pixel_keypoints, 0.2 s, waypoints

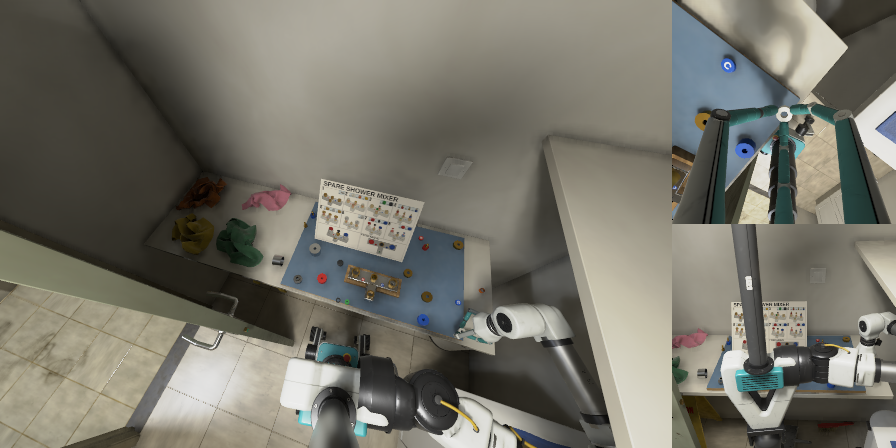R 463 394 819, 1 51 86, -17 85 -50, 20, tips 0 -17 199, 15 8 199, -13 8 199. Base. Camera 1833, -1 -51 -86

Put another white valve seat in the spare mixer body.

R620630509604633504604644513t500504499i492496497m507497498 B500500500
